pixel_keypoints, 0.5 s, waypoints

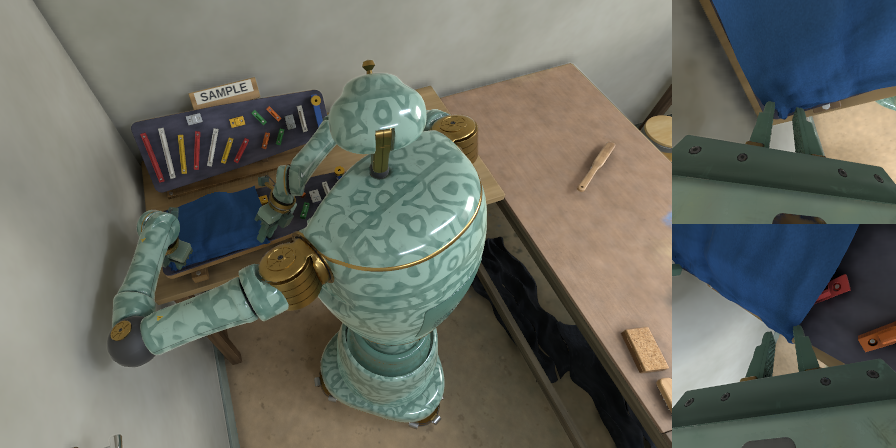R -199 31 1225, -41 68 61, 52 -38 77, 25. L -444 105 1188, -16 46 87, 94 33 -1, 24. Base. Camera 1120, -5 -54 -84

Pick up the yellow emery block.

R445450473426501475436491476 L323508461341543464325535464 B500500500
